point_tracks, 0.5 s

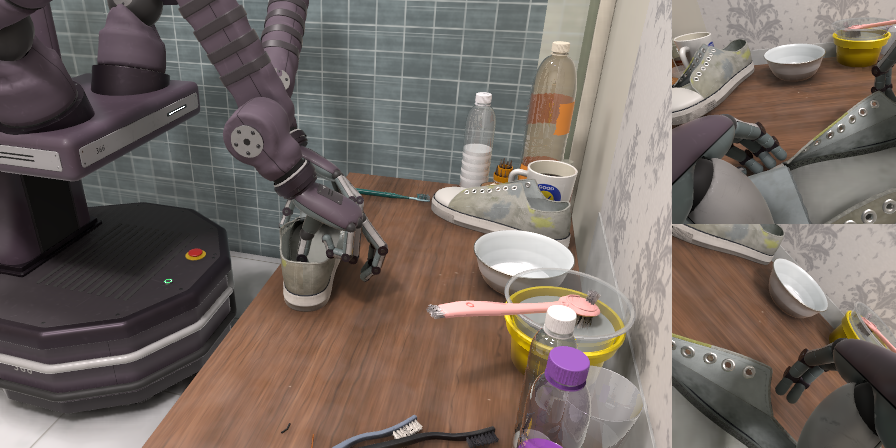R 0 71 891, 0 91 41, 100 2 -6, 75, tips 15 -3 139, 23 87 141, 7 87 140, -8 32 70, -22 32 63. L -35 0 1066, -3 100 -5, -100 -3 6, 110, tips 15 20 139, 21 -105 141, 4 -104 141, -13 -105 136, -27 -103 122. Camera 521, 0 -89 -46
0: (334.7, 196.7, 0.841)
1: (304.5, 267.6, 0.893)
2: (365.4, 269.4, 0.888)
3: (0.015, -0.003, 0.139)
4: (0.023, 0.087, 0.141)
5: (0.007, 0.087, 0.140)
6: (-0.008, 0.032, 0.070)
7: (-0.022, 0.032, 0.063)
10: (318.7, 159.2, 1.072)
11: (281.7, 222.1, 1.070)
12: (351.3, 224.3, 1.062)
13: (0.015, 0.020, 0.139)
14: (0.021, -0.105, 0.141)
15: (0.004, -0.104, 0.141)
16: (-0.013, -0.105, 0.136)
17: (-0.027, -0.103, 0.122)

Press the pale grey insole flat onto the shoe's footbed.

0: (335.0, 214.2, 0.854)
1: (305.2, 283.1, 0.906)
2: (365.7, 284.9, 0.900)
3: (0.015, -0.004, 0.139)
4: (0.024, 0.087, 0.140)
5: (0.006, 0.087, 0.140)
10: (318.6, 159.2, 1.072)
11: (281.5, 222.1, 1.070)
12: (351.3, 224.3, 1.063)
14: (0.021, -0.105, 0.140)
15: (0.004, -0.105, 0.141)
17: (-0.027, -0.107, 0.120)
